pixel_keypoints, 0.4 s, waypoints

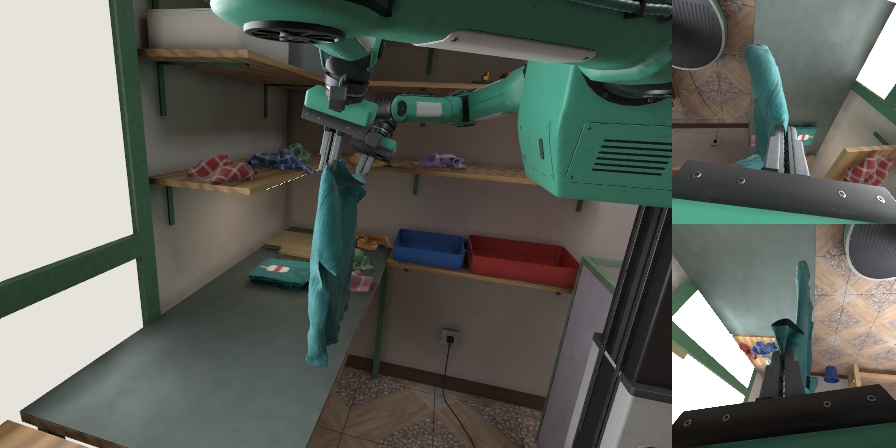R 59 -116 949, -40 90 -17, 91 37 -17, 3. L -14 -107 662, -21 80 57, -92 -36 16, 3. Base. Camera 1387, 5 -96 -28

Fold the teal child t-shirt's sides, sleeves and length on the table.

R540371500517428501528434499 L506310500484405500498413499 B498500500
